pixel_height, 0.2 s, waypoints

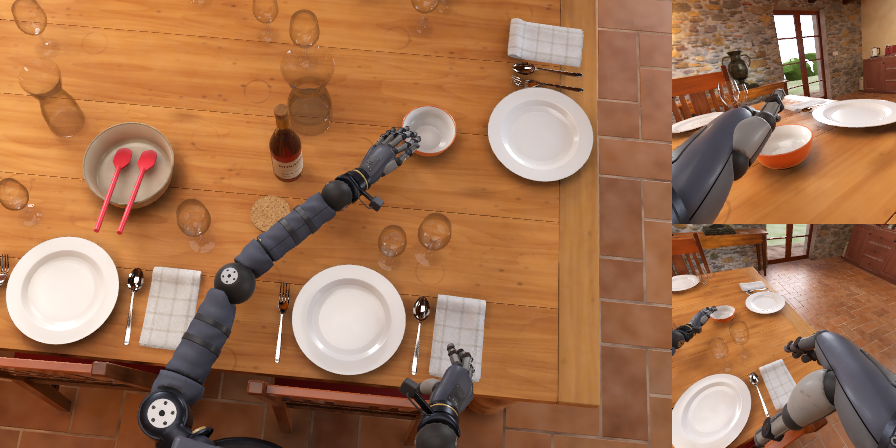R 178 1647 340, -33 84 43, 79 -1 62, 96, tips 15 -12 123, 21 106 124, 4 106 125, -13 107 122, -28 104 102. L 176 1971 913, 68 71 20, -30 52 -80, 0, tips 56 -103 74, 22 -116 120, 4 -122 123, -15 -130 111, -38 -118 90. Camera 2056, 0 93 36, 100 0 0

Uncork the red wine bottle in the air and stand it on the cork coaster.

R429368408 L406165072500499500501t501500500i500498499m500500500r500500500l499499500
